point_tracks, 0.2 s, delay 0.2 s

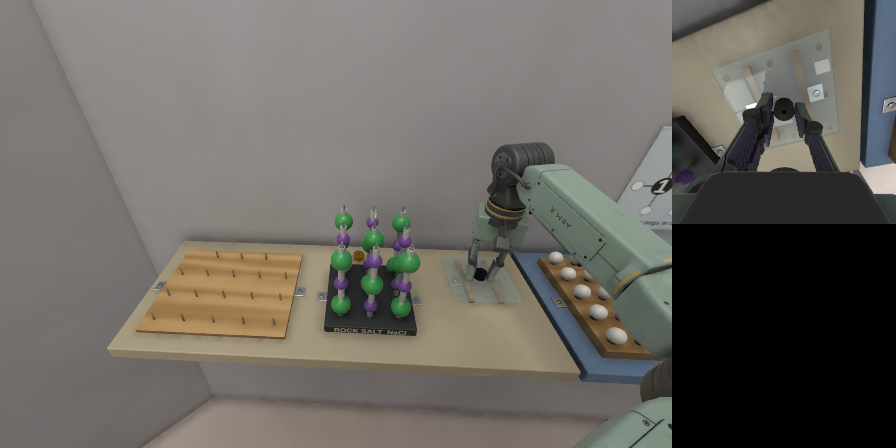R 310 99 661, 0 81 58, 94 20 -29, 28. Camera 501, 0 -81 -58
0: (497.6, 223.9, 0.591)
1: (468.7, 266.9, 0.668)
2: (492.6, 272.4, 0.654)

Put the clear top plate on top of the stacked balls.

0: (497.9, 223.6, 0.591)
1: (471.0, 267.1, 0.666)
2: (490.5, 271.6, 0.655)
